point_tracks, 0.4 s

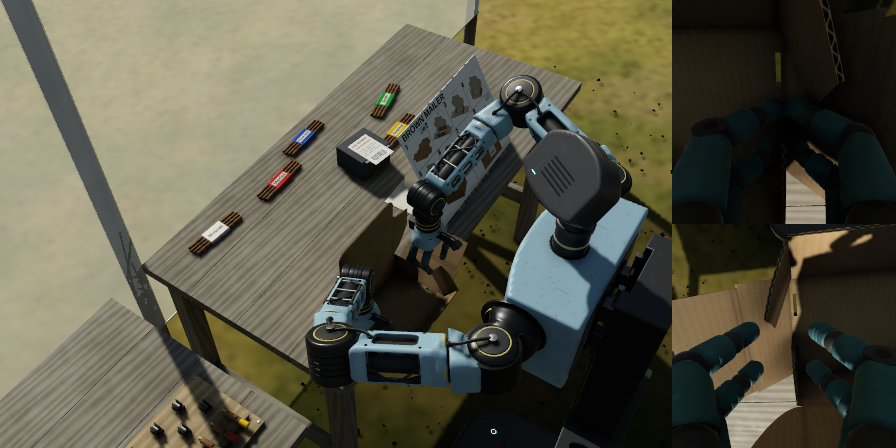R 231 86 1759, 14 64 75, -65 63 -42, 37, tips 19 -26 131, 19 27 132, -19 27 132, -19 -26 131. L 70 276 1703, 11 69 71, -61 61 -50, 0, tips 19 8 130, 19 -7 130, -19 -7 131, -19 8 131. Base. Camera 1495, -6 -66 -75
0: (427.2, 226.9, 1.669)
1: (435.9, 250.6, 1.771)
2: (422.1, 265.8, 1.747)
3: (0.019, -0.026, 0.131)
4: (0.019, 0.027, 0.132)
5: (-0.019, 0.027, 0.132)
6: (-0.019, -0.026, 0.131)
10: (360.1, 308.3, 1.617)
11: (361.9, 341.8, 1.698)
12: (366.8, 336.0, 1.708)
13: (0.019, 0.008, 0.130)
14: (0.019, -0.007, 0.130)
15: (-0.019, -0.007, 0.131)
16: (-0.019, 0.008, 0.131)
base: (0.000, 0.000, 0.000)

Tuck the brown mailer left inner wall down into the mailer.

0: (430.8, 226.9, 1.684)
1: (439.3, 251.8, 1.783)
2: (429.0, 263.0, 1.767)
3: (0.019, -0.023, 0.131)
4: (0.019, 0.023, 0.131)
5: (-0.019, 0.023, 0.131)
6: (-0.019, -0.023, 0.131)
10: (359.8, 308.6, 1.618)
11: (361.6, 342.2, 1.699)
12: (366.6, 336.3, 1.709)
13: (0.019, -0.012, 0.119)
14: (0.019, 0.022, 0.110)
15: (-0.019, 0.025, 0.109)
16: (-0.019, -0.024, 0.109)
